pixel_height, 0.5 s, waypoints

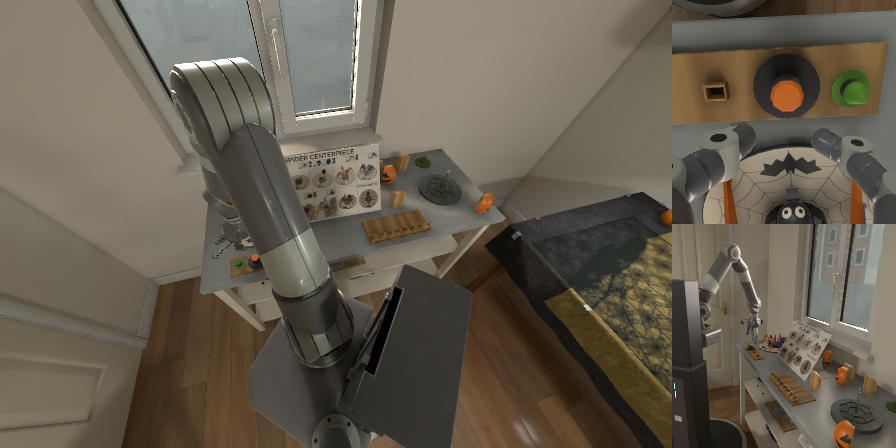R -321 738 454, -1 100 1, -99 -1 -17, 44, tips 0 -34 176, 30 125 156, 0 32 178, -30 125 157. Base. Head -63 53. Camera 829, 0 80 60, 100 0 0

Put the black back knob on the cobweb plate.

R251252077500487499499t500500500i500500500m500500500r500499501 B500500500 E500500
